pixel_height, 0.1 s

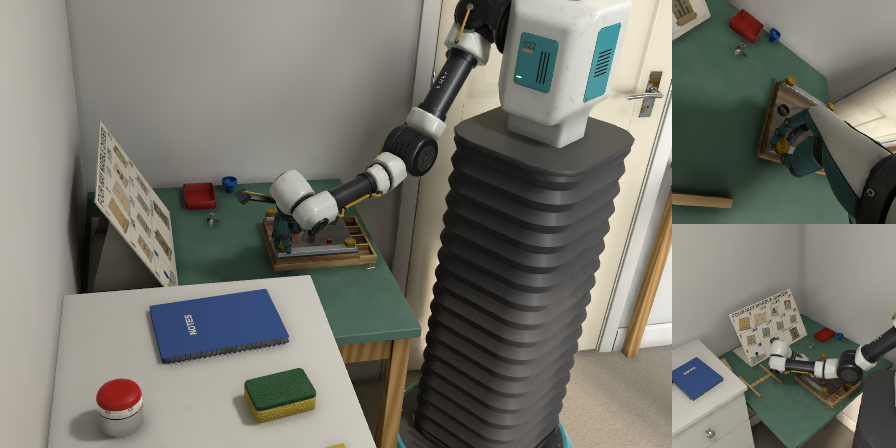R -66 917 1520, -1 100 0, -2 0 100, 8, tips 4 37 122, 30 55 125, 3 64 126, -10 43 56, -22 41 51. Base. Camera 978, 3 49 87, 100 -6 0

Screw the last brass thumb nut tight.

R283244061500469499505t499497500i500504501m501504501r499500500l501500500 B500500500
